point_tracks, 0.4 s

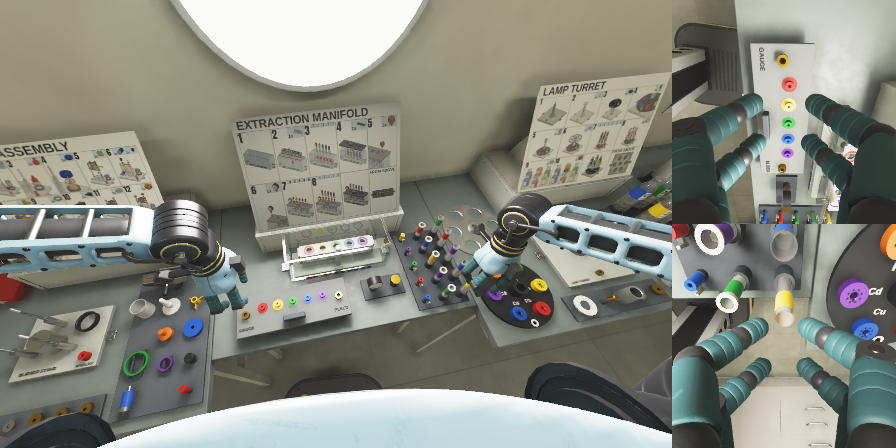R 352 145 617, 4 73 68, 98 -16 11, 21, tips 19 -19 131, 19 18 131, -19 18 131, -19 -19 131. L -210 137 528, 0 57 82, -21 -80 56, 31, tips 19 23 131, 19 -23 131, -19 -23 131, -19 23 131. Base. Head -5 55. Camera 717, 0 -57 -82
0: (501.2, 250.5, 0.535)
1: (473.1, 284.7, 0.615)
2: (488.8, 281.6, 0.619)
3: (0.019, -0.019, 0.131)
4: (0.019, 0.018, 0.131)
5: (-0.019, 0.018, 0.131)
6: (-0.019, -0.019, 0.131)
10: (210.0, 264.0, 0.429)
11: (233.3, 278.2, 0.542)
12: (233.0, 301.4, 0.514)
13: (0.019, 0.023, 0.131)
14: (0.019, -0.023, 0.131)
15: (-0.019, -0.023, 0.131)
16: (-0.019, 0.023, 0.131)
base: (0.000, 0.000, 0.000)
head: (-0.089, 0.961)

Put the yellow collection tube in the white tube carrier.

0: (497.1, 254.1, 0.548)
1: (470.0, 287.0, 0.628)
2: (485.4, 283.9, 0.632)
3: (0.019, -0.019, 0.130)
4: (0.019, 0.019, 0.131)
5: (-0.019, 0.019, 0.131)
10: (210.0, 263.9, 0.430)
11: (233.3, 278.1, 0.542)
12: (233.1, 301.2, 0.514)
head: (-0.092, 0.960)
